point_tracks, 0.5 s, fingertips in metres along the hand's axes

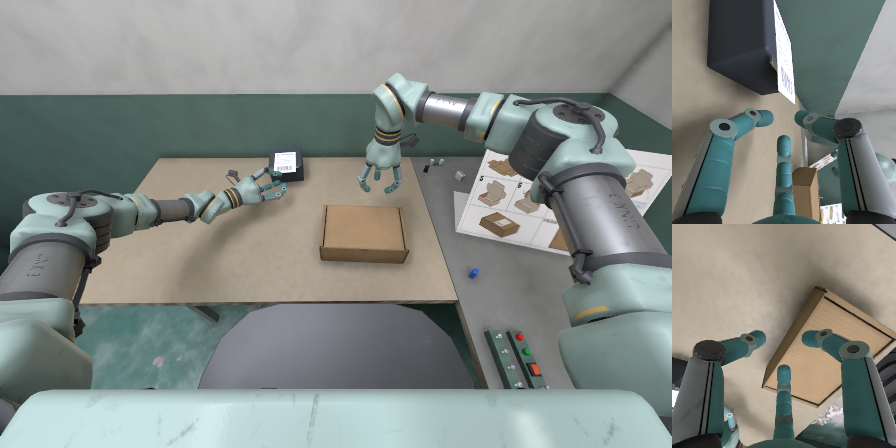R 120 -115 665, 0 58 81, -8 81 -58, 48, tips 0 -32 147, 27 16 147, -27 16 146. L -191 -144 779, 69 -41 59, -4 -84 -54, 29, tips 0 23 147, 19 -11 147, -19 -11 146. Base. Head 0 52. Camera 602, 0 -61 -79
0: (383.6, 148.0, 0.568)
1: (376.3, 175.1, 0.685)
2: (376.9, 191.8, 0.646)
3 thumb: (0.000, -0.032, 0.147)
4 index: (0.027, 0.016, 0.147)
5 middle: (-0.027, 0.016, 0.146)
10: (245.5, 192.3, 0.708)
11: (277.0, 173.5, 0.766)
12: (279.6, 187.2, 0.792)
13 thumb: (0.000, 0.023, 0.147)
14 index: (0.019, -0.011, 0.147)
15 middle: (-0.019, -0.011, 0.146)
base: (0.000, 0.000, 0.000)
head: (0.000, 0.909)

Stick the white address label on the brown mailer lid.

0: (383.6, 147.9, 0.568)
1: (376.3, 175.1, 0.685)
2: (376.9, 191.9, 0.645)
4 index: (0.027, 0.016, 0.146)
5 middle: (-0.028, 0.016, 0.146)
10: (246.1, 187.0, 0.722)
11: (277.3, 170.5, 0.782)
12: (279.2, 181.0, 0.803)
13 thumb: (0.000, 0.018, 0.146)
14 index: (0.014, -0.008, 0.145)
15 middle: (-0.015, -0.009, 0.145)
